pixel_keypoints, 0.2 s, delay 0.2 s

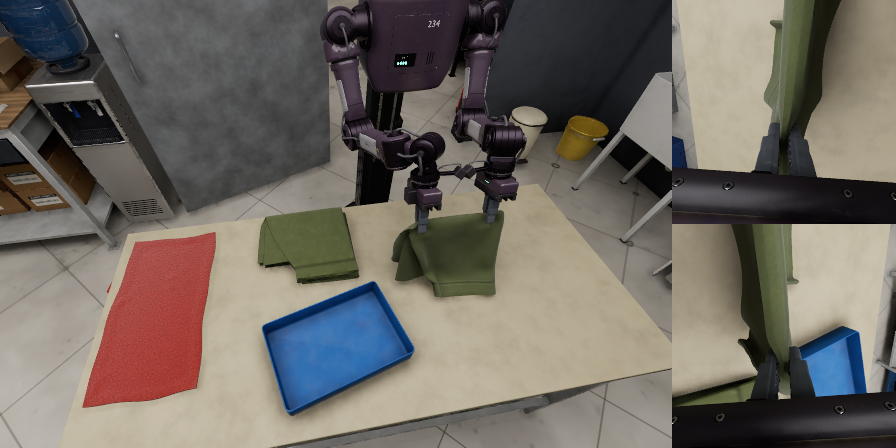R 223 7 833, 6 86 50, 16 49 -86, 10. L 412 -18 854, 6 86 50, -16 -49 86, 8. Base. Camera 867, 0 -64 -77

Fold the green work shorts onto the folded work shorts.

R589419474584484463587490470 L662406475653472464657476470 B500500500
